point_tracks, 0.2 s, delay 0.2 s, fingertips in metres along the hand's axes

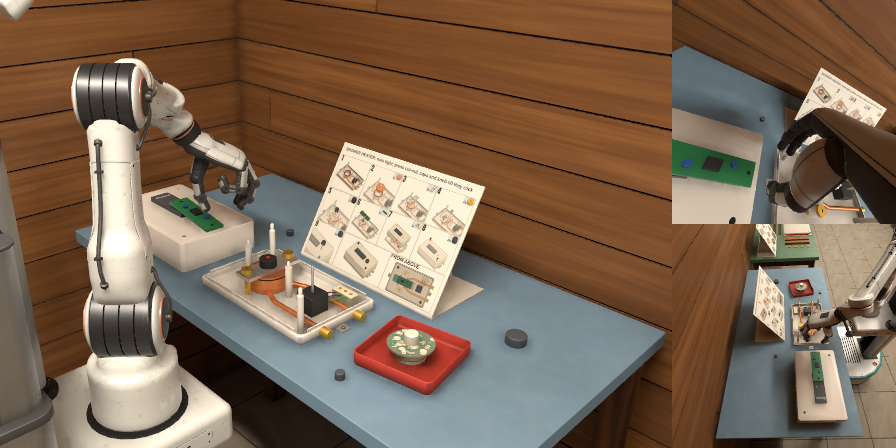R -269 -51 1645, -5 89 45, 91 -15 39, 60, tips 21 27 176, 33 107 177, 9 109 177, -14 57 93, -30 55 84. Base. Camera 787, 2 -91 -41
0: (220.0, 153.8, 1.591)
1: (204.8, 203.7, 1.629)
2: (237.6, 199.1, 1.661)
3 thumb: (0.021, 0.027, 0.176)
4 index: (0.033, 0.107, 0.177)
5 middle: (0.009, 0.109, 0.177)
6 ring: (-0.014, 0.057, 0.093)
7 little: (-0.030, 0.055, 0.084)
base: (0.000, 0.000, 0.000)

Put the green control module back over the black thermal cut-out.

0: (205.4, 149.3, 1.631)
1: (190.4, 198.6, 1.666)
2: (221.4, 192.0, 1.710)
3 thumb: (0.021, 0.025, 0.177)
4 index: (0.033, 0.108, 0.178)
5 middle: (0.009, 0.108, 0.178)
6 ring: (-0.014, 0.057, 0.094)
7 little: (-0.030, 0.055, 0.085)
